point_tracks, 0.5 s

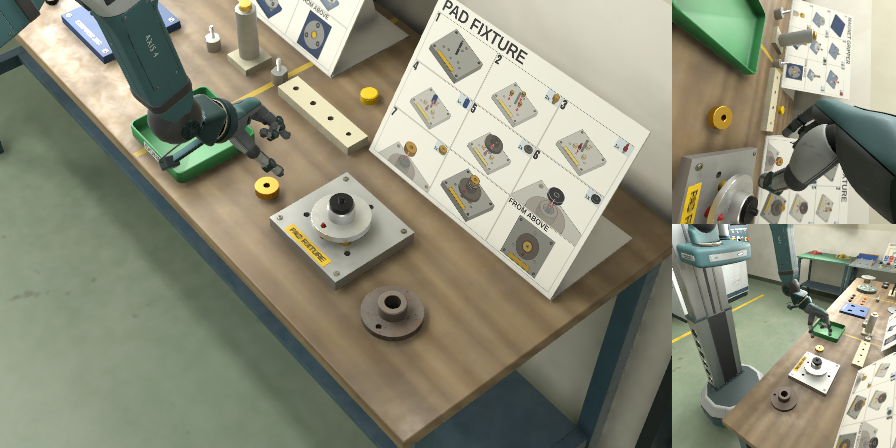R -87 -115 1681, 65 55 53, 11 -75 65, 43, tips 15 7 124, 15 86 125, 6 44 74. Camera 1320, -1 -66 -75
0: (224.9, 102.6, 1.618)
1: (276.1, 163.8, 1.661)
2: (281.9, 135.2, 1.701)
3: (0.015, 0.007, 0.124)
4: (0.015, 0.086, 0.125)
5: (0.006, 0.044, 0.074)

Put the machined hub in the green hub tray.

0: (272.2, 118.9, 1.582)
1: (319.0, 186.0, 1.619)
2: (329.5, 156.9, 1.658)
3: (0.015, 0.008, 0.124)
